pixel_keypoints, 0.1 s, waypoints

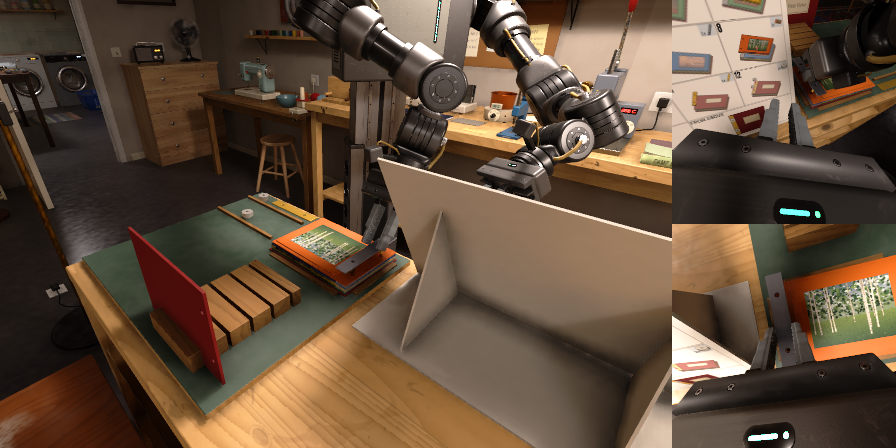R 70 30 643, -38 92 5, -72 -33 61, 23. L 225 -19 609, -81 59 -8, -32 -32 89, 15. Base. Camera 413, 0 -88 -48

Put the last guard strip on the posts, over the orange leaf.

R564433503545530509532521496 L684423500624479500637488500 B500500500
